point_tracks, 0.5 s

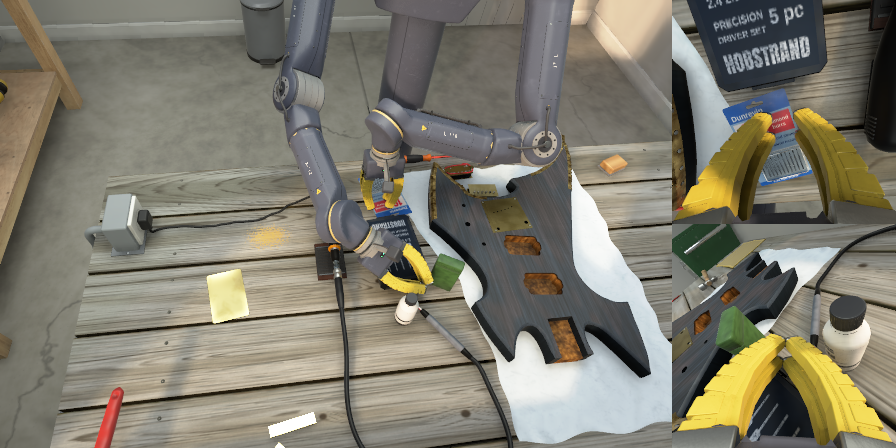R 194 133 948, 79 58 20, -59 81 -3, 0. L 110 -55 1111, -2 69 72, -99 8 -10, 26. Camera 903, 4 -56 -83
0: (381.7, 252.6, 0.924)
1: (426.4, 280.1, 0.948)
2: (421.0, 287.5, 0.947)
10: (382.4, 164.5, 1.025)
11: (368.9, 202.1, 1.109)
12: (386.4, 200.8, 1.113)

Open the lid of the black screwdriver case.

0: (377.1, 251.8, 0.938)
1: (421.2, 278.8, 0.962)
2: (415.9, 286.2, 0.962)
10: (381.6, 165.9, 1.031)
11: (368.6, 203.1, 1.116)
12: (385.4, 201.9, 1.120)
